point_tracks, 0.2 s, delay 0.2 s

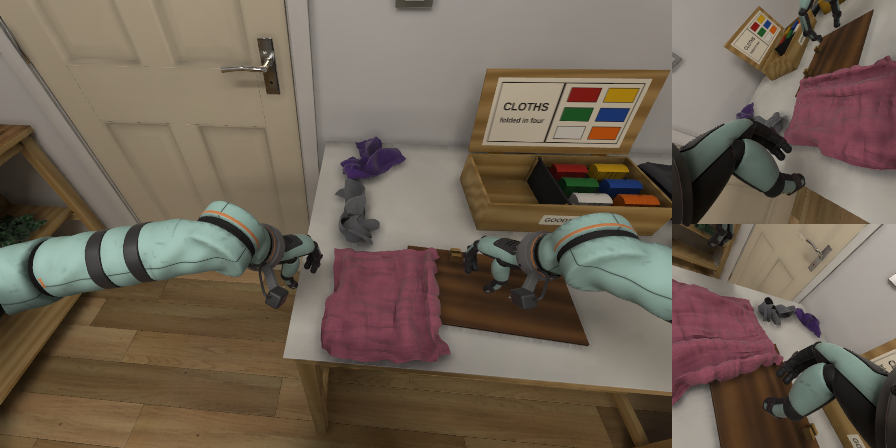R 245 91 536, 1 69 73, -36 -68 64, 30, tips 13 18 104, 18 60 105, 3 60 105. L -57 88 542, 1 68 73, -63 57 -52, 30, tips 13 -18 104, 18 -61 105, 3 -60 105. Base. Head 5 38. Camera 563, -1 -68 -73
0: (505.7, 229.0, 0.449)
1: (488.2, 287.9, 0.520)
2: (469.1, 265.1, 0.552)
3: (0.013, 0.018, 0.104)
4: (0.018, 0.060, 0.105)
5: (0.003, 0.060, 0.105)
10: (294.5, 227.4, 0.454)
11: (291.7, 283.6, 0.529)
12: (311.5, 264.5, 0.555)
13: (0.013, -0.018, 0.104)
14: (0.018, -0.061, 0.105)
15: (0.003, -0.060, 0.105)
base: (0.000, 0.000, 0.000)
head: (0.088, 0.664)

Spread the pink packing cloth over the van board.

0: (486.1, 231.3, 0.462)
1: (476.1, 295.9, 0.523)
2: (450.8, 259.8, 0.575)
3: (0.013, 0.001, 0.104)
4: (0.018, 0.077, 0.105)
5: (0.003, 0.077, 0.105)
10: (307.9, 233.3, 0.466)
11: (299.1, 294.6, 0.531)
12: (325.5, 262.7, 0.576)
13: (0.013, -0.001, 0.104)
14: (0.018, -0.078, 0.105)
15: (0.003, -0.077, 0.105)
